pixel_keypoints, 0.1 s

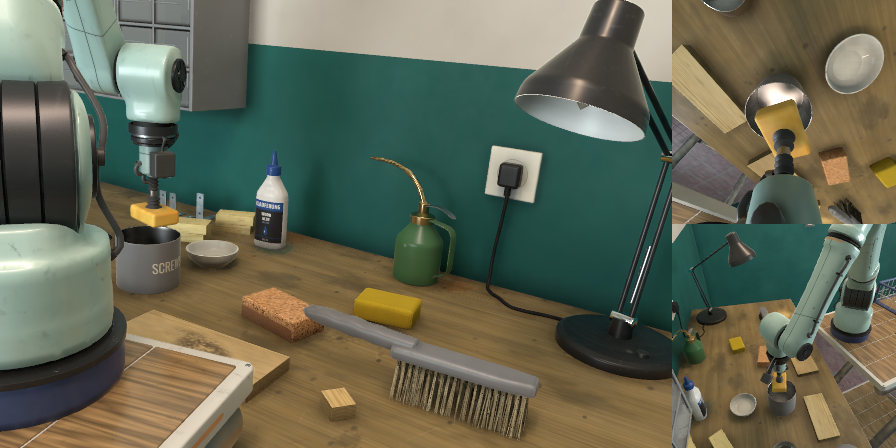R -277 -26 936, -8 96 28, 76 -12 64, 0. Camera 385, 8 -96 -28

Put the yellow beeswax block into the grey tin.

R313361501307479501319477501
